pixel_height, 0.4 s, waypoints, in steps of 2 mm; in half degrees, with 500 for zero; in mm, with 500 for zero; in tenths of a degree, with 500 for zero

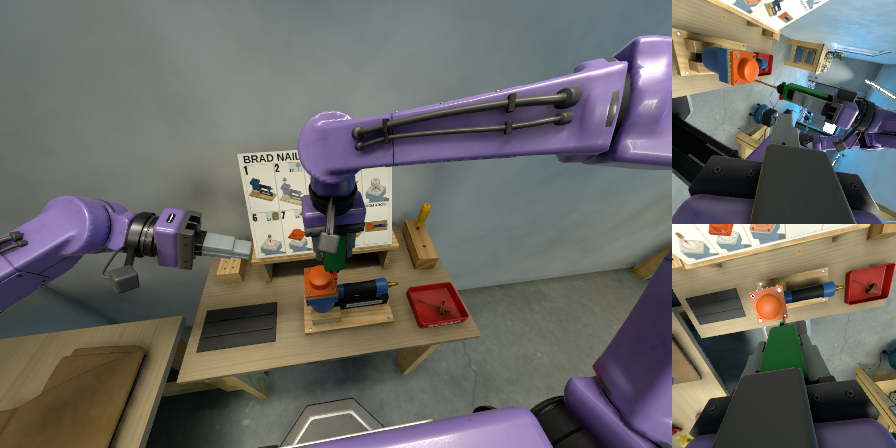R -5 344 262, 0 100 2, 99 0 14, 46. L -165 320 243, 90 42 12, 42 -91 6, 0. Base. Camera 1470, 0 72 69, 100 0 0

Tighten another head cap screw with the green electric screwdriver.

R333251559499500500490 L243248575500500500500 B500500500
